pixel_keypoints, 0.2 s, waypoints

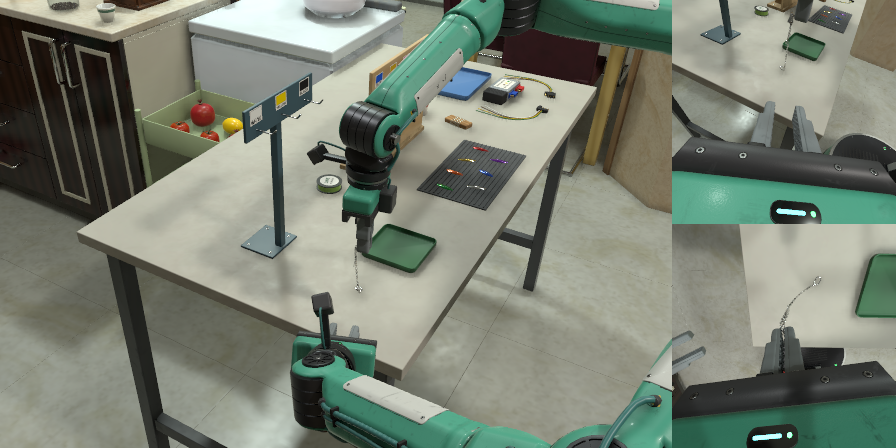R 47 32 1114, -2 83 56, 33 -53 78, 3. L 11 165 1017, 14 -18 97, 99 11 -12, 22. Camera 811, 1 -83 -56

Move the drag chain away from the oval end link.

R529441490525539492528530489 L495706500
